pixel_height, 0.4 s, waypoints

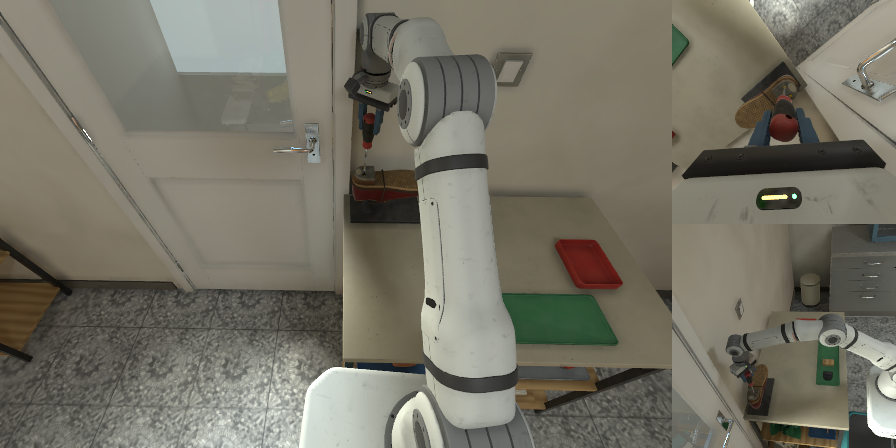R 88 474 724, -1 100 2, -82 -2 57, 33. Base. Head 5 50. Camera 820, 0 77 64, 100 0 0

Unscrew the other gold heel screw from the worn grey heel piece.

R368124349500456499491 B500500500 E500499
